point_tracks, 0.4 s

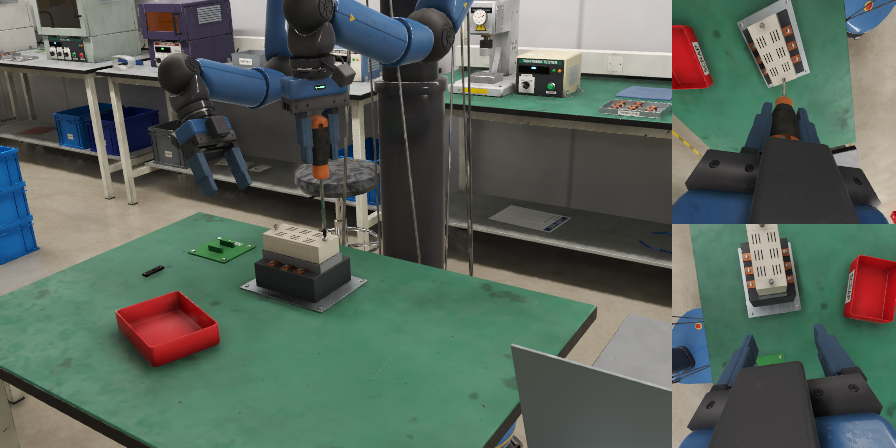R -196 -71 1308, 41 91 -10, -59 18 -78, 76. L -26 -113 1158, 7 94 35, 93 -19 33, 31. Base. Camera 560, -5 -93 -36
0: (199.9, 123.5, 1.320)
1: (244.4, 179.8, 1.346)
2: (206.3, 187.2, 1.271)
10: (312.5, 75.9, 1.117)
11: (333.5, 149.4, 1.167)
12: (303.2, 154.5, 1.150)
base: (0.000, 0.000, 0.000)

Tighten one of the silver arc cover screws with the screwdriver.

0: (200.0, 123.3, 1.320)
1: (244.5, 179.6, 1.346)
2: (206.4, 186.9, 1.270)
10: (311.9, 74.4, 1.114)
11: (320.8, 148.4, 1.166)
12: (316.2, 152.0, 1.149)
